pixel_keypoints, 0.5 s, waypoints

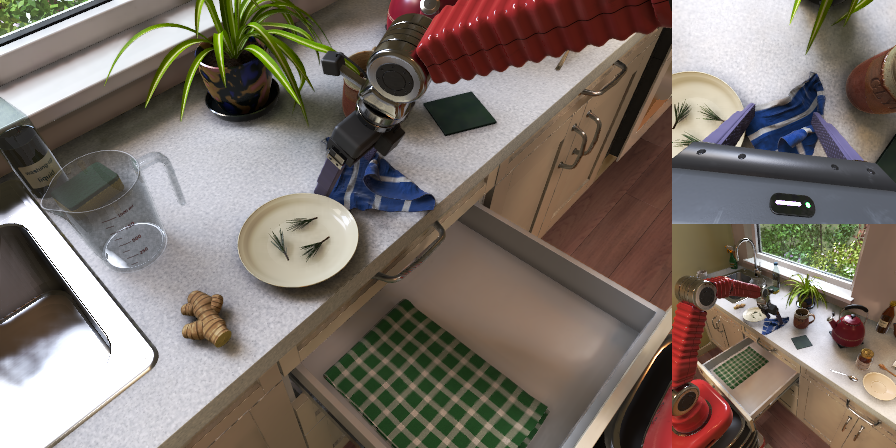R 16 -87 826, -24 39 89, 65 -61 45, 105. Camera 882, -7 -65 -76

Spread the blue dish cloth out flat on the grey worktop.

R535353512485452506541378515
